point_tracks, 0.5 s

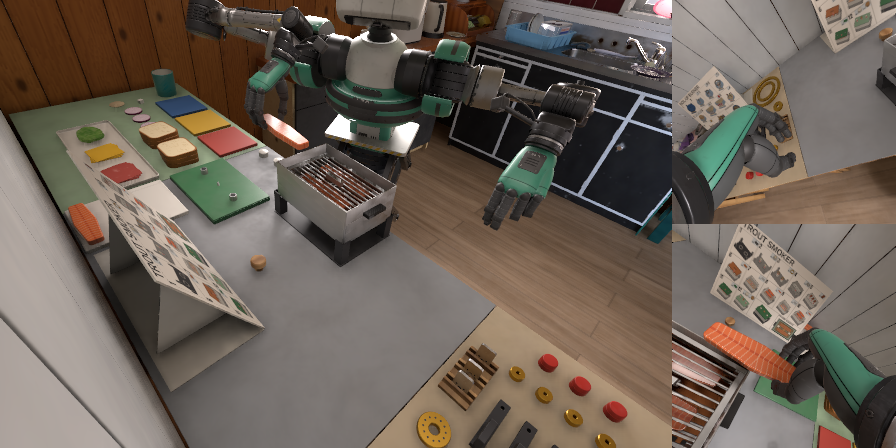R -156 -252 866, -2 81 59, -72 40 -57, 34, tips 15 22 124, 21 72 125, 4 71 125, -13 68 121, -27 69 110. L 306 -15 675, -6 75 65, 62 -49 62, 24, tips 15 -28 124, 23 -66 125, 6 -67 126, -10 -40 66, -22 -39 60. Base. Camera 638, 7 -76 -65
0: (266.1, 67.2, 0.795)
1: (279.9, 117.0, 0.881)
2: (261.8, 122.3, 0.850)
3: (0.015, 0.022, 0.124)
4: (0.021, 0.072, 0.125)
5: (0.004, 0.071, 0.125)
6: (-0.013, 0.068, 0.121)
7: (-0.027, 0.069, 0.110)
10: (521.1, 160.5, 0.596)
11: (499.4, 209.9, 0.689)
12: (491.5, 220.8, 0.661)
13: (0.015, -0.028, 0.124)
14: (0.023, -0.066, 0.125)
15: (0.006, -0.067, 0.126)
16: (-0.010, -0.040, 0.066)
17: (-0.022, -0.039, 0.060)
base: (0.000, 0.000, 0.000)

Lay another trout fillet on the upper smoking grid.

0: (320.0, 58.4, 0.767)
1: (327.5, 111.6, 0.848)
2: (315.4, 115.5, 0.825)
3: (0.014, 0.038, 0.120)
4: (0.021, 0.063, 0.123)
5: (0.004, 0.067, 0.124)
6: (-0.013, 0.066, 0.121)
10: (521.4, 160.3, 0.596)
11: (499.5, 209.8, 0.688)
12: (491.7, 220.6, 0.661)
13: (0.015, -0.027, 0.124)
17: (-0.021, -0.039, 0.060)
